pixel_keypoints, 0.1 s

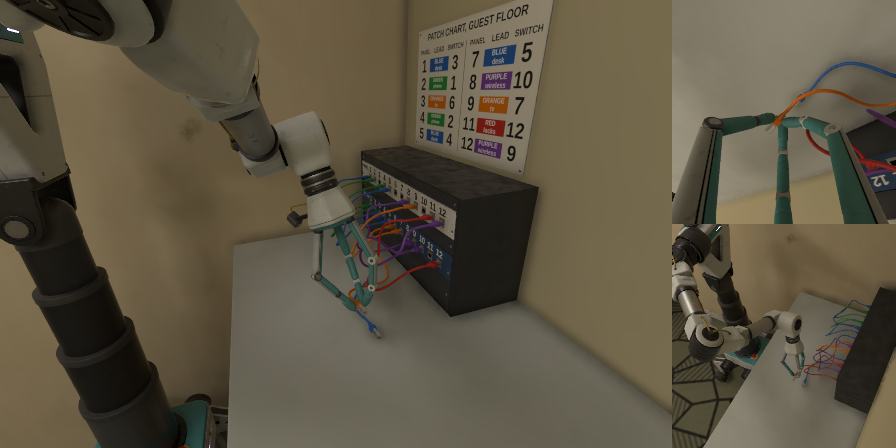R 46 133 565, 34 93 15, 82 -37 43, 7, tips 0 -21 199, 4 1 200, -4 0 200. Base. Camera 1262, -6 -92 -40

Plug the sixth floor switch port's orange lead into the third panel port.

R475489553494584540509571550t500511496i482491491m518491491
